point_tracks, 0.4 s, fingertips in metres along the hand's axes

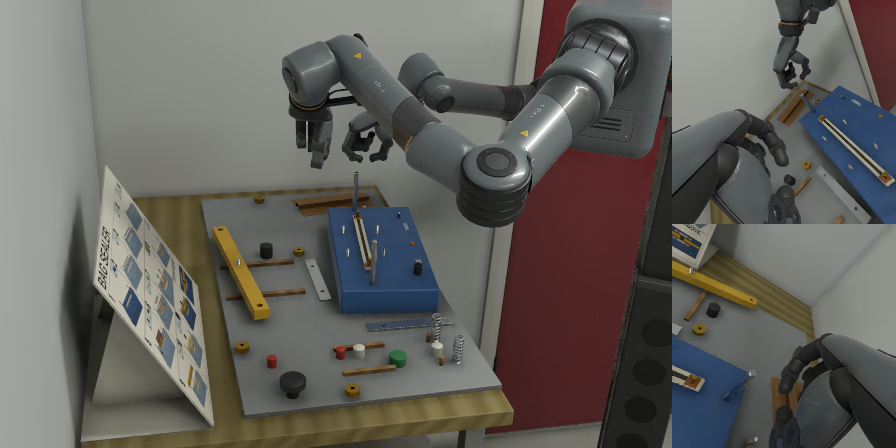R 64 -135 1833, -3 90 43, -99 -8 9, 4, tips 17 32 107, 25 61 109, 6 44 74, -13 40 66. L -30 -107 1491, -3 90 44, -1 44 -90, 10, tips 17 -28 108, 26 -65 110, 6 -44 75, -13 -40 66. Base. Camera 840, 3 -90 -44
0: (367.6, 106.8, 1.781)
1: (370.5, 160.7, 1.832)
2: (359.5, 160.0, 1.834)
3 thumb: (0.017, 0.032, 0.107)
4 index: (0.025, 0.061, 0.109)
5 middle: (0.006, 0.044, 0.074)
6 ring: (-0.013, 0.040, 0.066)
10: (319.2, 95.9, 1.438)
11: (317.5, 165.2, 1.477)
12: (317.9, 158.9, 1.504)
13 thumb: (0.017, -0.028, 0.108)
14 index: (0.026, -0.065, 0.110)
15 middle: (0.006, -0.044, 0.075)
16 ring: (-0.013, -0.040, 0.066)
base: (0.000, 0.000, 0.000)

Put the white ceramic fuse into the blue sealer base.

0: (366.4, 138.2, 1.847)
1: (369.0, 189.3, 1.899)
2: (358.5, 188.5, 1.901)
4 index: (0.026, 0.061, 0.109)
10: (319.1, 96.1, 1.438)
11: (317.3, 165.4, 1.477)
12: (317.8, 159.1, 1.504)
14 index: (0.026, -0.065, 0.109)
15 middle: (0.006, -0.043, 0.075)
